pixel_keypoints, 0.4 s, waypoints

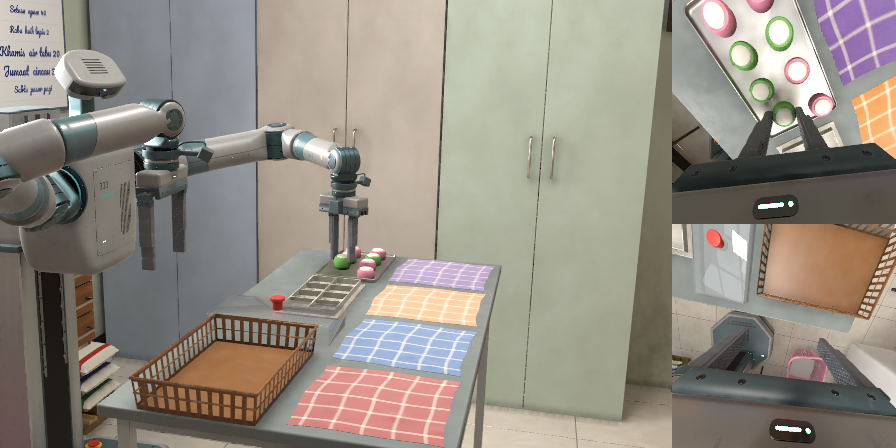R -327 58 1453, -2 98 21, -20 20 -96, 128. L 18 86 2050, -1 98 21, 81 13 -57, 44. Base. Camera 569, 2 -98 -21

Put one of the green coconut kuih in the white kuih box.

R327451500 L486484423493558423479550426
